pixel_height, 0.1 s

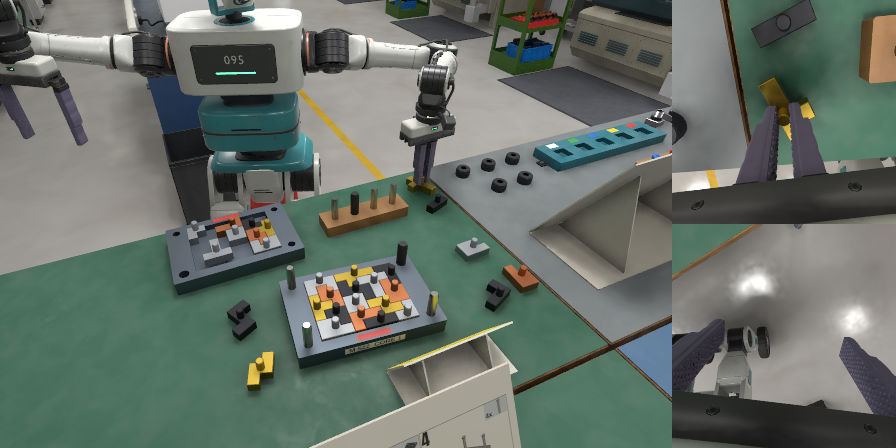R -623 419 841, 0 100 0, -97 -1 24, 128. L 212 603 934, 0 100 1, -90 0 -44, 13. Base. Camera 638, -1 63 78, 100 2 0

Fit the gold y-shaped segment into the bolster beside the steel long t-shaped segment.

R053134218 L421175040500500500487 B500500500
